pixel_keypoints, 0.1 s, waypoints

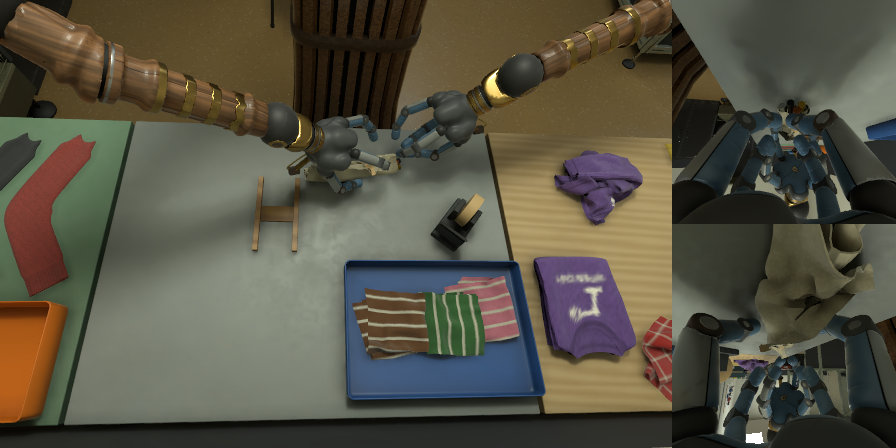R 70 -158 884, 64 9 77, 31 -94 -14, 95, tips 0 -58 179, 57 0 179, 0 58 179, -57 0 179. L 175 -195 896, -70 37 61, 61 75 24, 32, tips 0 17 179, 17 0 179, 0 -35 179, -35 0 179. Base. Camera 800, 7 -37 -93

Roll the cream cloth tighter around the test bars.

R495386502520433501533373503t500508500i491500500m500491500r508500500 L611343499575397501562368499t500500499i500500500m500500500r500500500 B500501500
